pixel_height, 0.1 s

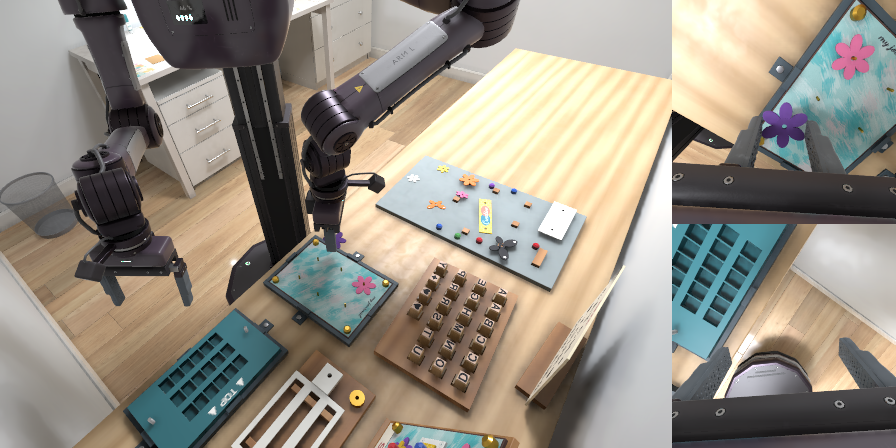R -348 536 356, -6 98 -17, -100 -6 0, 110. L -36 572 516, 0 100 0, -14 0 -99, 43. Base. Camera 646, -4 72 69, 100 5 0

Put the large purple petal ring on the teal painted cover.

R152296110 L318243061500500500495 B500500500
